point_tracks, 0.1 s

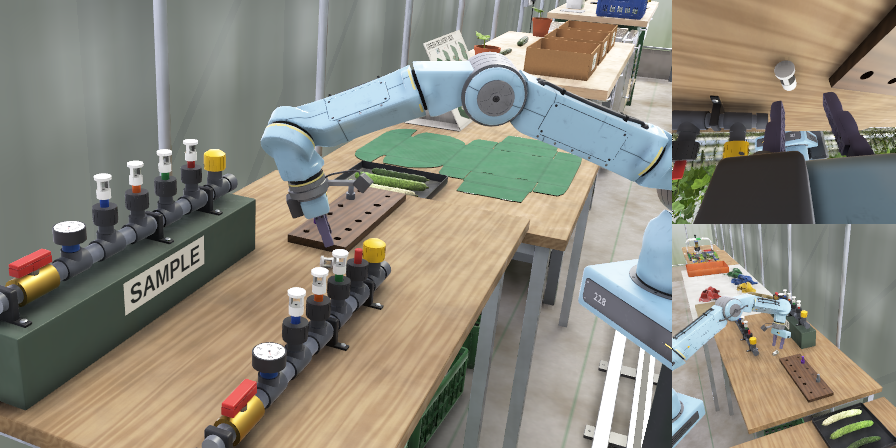R -15 24 1302, 30 87 40, -7 -40 92, 39. Base. Camera 571, 5 -93 -37
0: (304.2, 175.2, 1.254)
1: (327.2, 244.2, 1.275)
2: (325.0, 230.1, 1.329)
base: (0.000, 0.000, 0.000)

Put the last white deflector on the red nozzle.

0: (303.2, 180.9, 1.258)
1: (327.4, 249.4, 1.278)
2: (324.1, 235.9, 1.332)
